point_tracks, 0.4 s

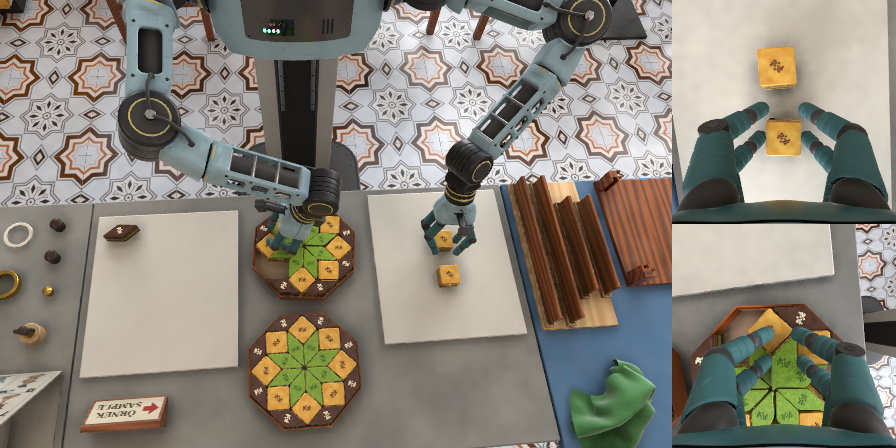R -122 22 1069, -44 35 83, 4 -91 41, 17, tips 19 -18 129, 19 15 129, -19 21 131, -19 -22 131. L 239 43 1093, -6 73 68, -100 -4 -5, 30, tips 19 23 131, 19 -23 131, -19 -28 131, -19 27 131. Base. Camera 1808, 6 -41 -91
0: (299.6, 212.5, 0.969)
1: (277.6, 241.2, 1.061)
2: (279.1, 225.5, 1.076)
3: (0.019, -0.018, 0.129)
4: (0.019, 0.015, 0.129)
5: (-0.019, 0.021, 0.131)
6: (-0.019, -0.022, 0.131)
10: (456.2, 201.2, 1.011)
11: (432.7, 242.3, 1.092)
12: (455.1, 243.1, 1.094)
13: (0.019, 0.023, 0.131)
14: (0.019, -0.023, 0.131)
15: (-0.019, -0.028, 0.131)
16: (-0.019, 0.027, 0.131)
base: (0.000, 0.000, 0.000)

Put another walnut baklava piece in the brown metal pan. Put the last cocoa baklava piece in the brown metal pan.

0: (299.6, 210.1, 0.960)
1: (277.0, 243.3, 1.048)
2: (279.3, 219.5, 1.070)
3: (0.019, -0.026, 0.131)
4: (0.019, 0.025, 0.131)
5: (-0.019, 0.027, 0.131)
6: (-0.019, -0.028, 0.132)
10: (458.1, 198.1, 0.999)
11: (436.9, 240.0, 1.080)
12: (454.1, 240.6, 1.082)
13: (0.019, 0.019, 0.129)
14: (0.019, -0.014, 0.127)
15: (-0.019, -0.015, 0.127)
16: (-0.019, 0.014, 0.127)
